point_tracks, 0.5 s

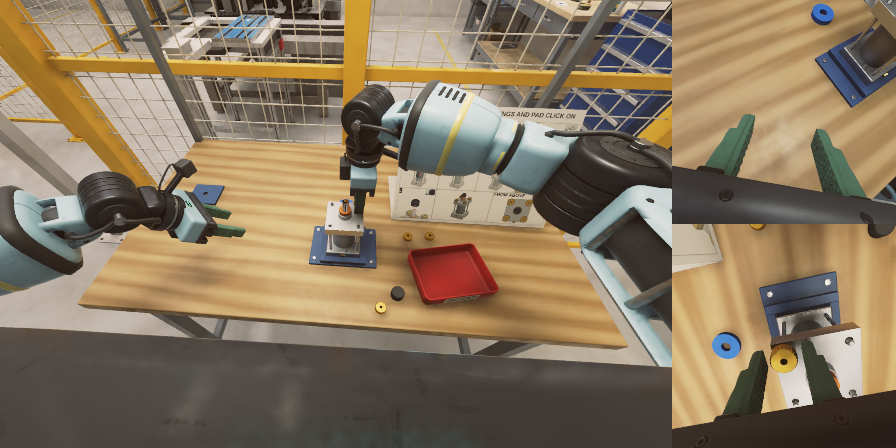R 52 -50 570, 0 62 79, -5 78 -62, 34. L -231 -2 551, 48 14 87, 66 59 -47, 56. Base. Camera 559, 0 -62 -78
0: (362.7, 157.5, 0.475)
1: (357.9, 192.5, 0.586)
2: (358.1, 209.8, 0.553)
10: (173.8, 212.1, 0.447)
11: (238.7, 232.5, 0.533)
12: (222.5, 212.2, 0.569)
base: (0.000, 0.000, 0.000)

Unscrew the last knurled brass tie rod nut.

0: (362.6, 157.1, 0.476)
1: (357.9, 197.4, 0.576)
2: (357.9, 203.7, 0.564)
10: (173.9, 212.2, 0.447)
11: (238.7, 232.5, 0.533)
12: (222.5, 212.3, 0.569)
